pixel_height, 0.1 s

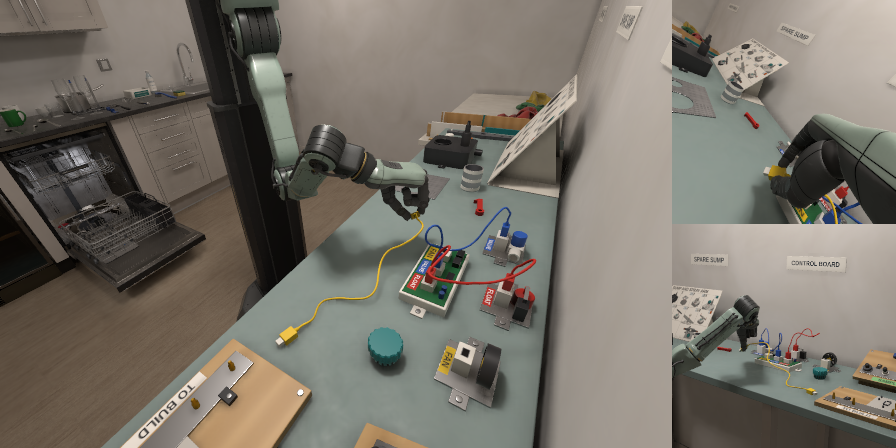R 158 373 596, 34 94 3, 94 -34 8, 4, tips 21 40 148, 21 73 149, 8 54 75, -13 52 67. Base. Camera 459, -3 56 83, 100 6 0

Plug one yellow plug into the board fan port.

R416212090485489498496t502522493i504478492m500500500r500500500 B500500500
